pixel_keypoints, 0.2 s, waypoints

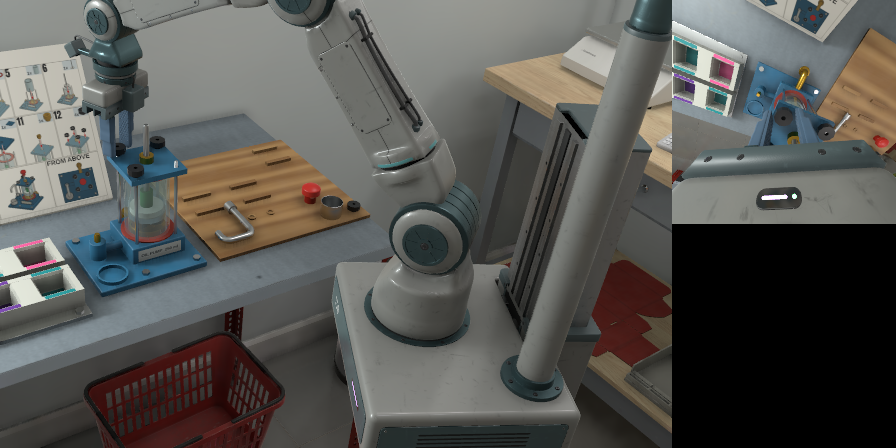R -365 -134 1396, -12 83 55, 43 -45 78, 32. Base. Camera 1750, 12 -83 -55

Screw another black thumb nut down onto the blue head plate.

R280282500280392499284369501 B500500500
